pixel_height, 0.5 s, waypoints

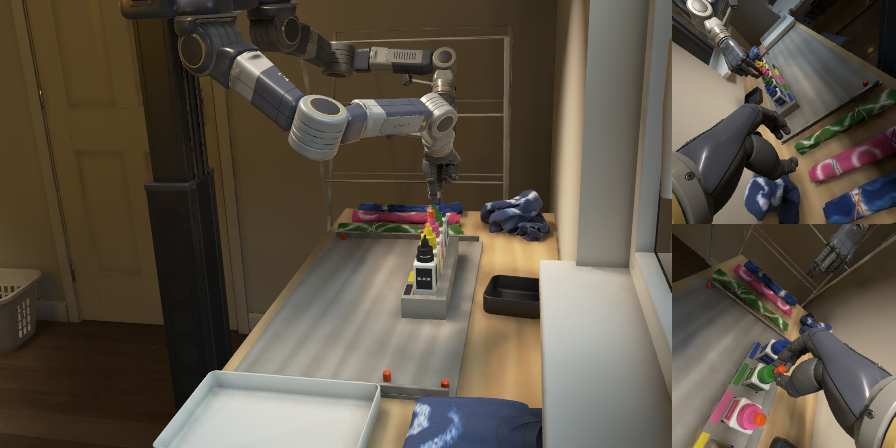R 197 483 1611, 0 100 0, 22 0 98, 4, tips 15 36 123, 23 55 126, 6 55 125, -10 43 56, -22 42 51. L 244 448 1944, 1 100 0, 23 0 97, 37, tips 15 -21 124, 24 -73 125, 6 -73 125, -10 -40 66, -21 -39 59. Base. Camera 674, -2 32 95, 100 5 0

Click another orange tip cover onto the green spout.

R433200180500500500496t500509497i499494498m500496498r500499500l500500500 L435146227500500500501t500500500i500500500m500500500r500500500l500499500
